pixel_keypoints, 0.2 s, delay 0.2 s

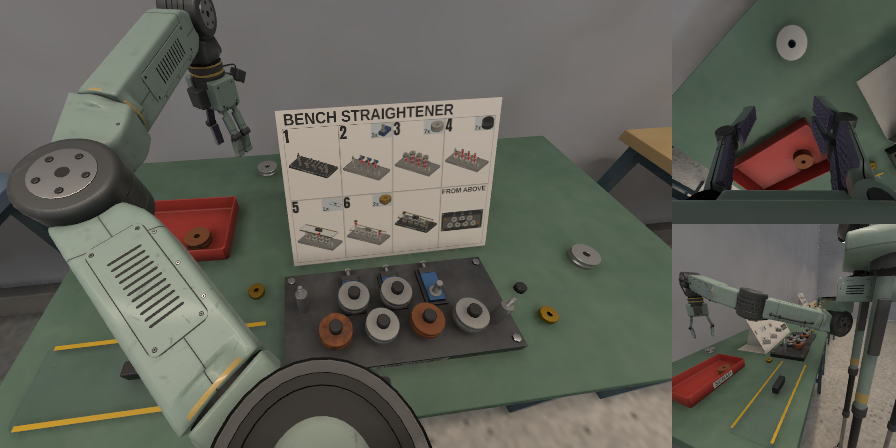R -248 -192 649, 0 66 75, 85 40 -35, 68. Base. Head -7 49. Camera 496, 0 -66 -75

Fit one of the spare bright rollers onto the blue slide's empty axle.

R409313615413372607429393591 B500500500
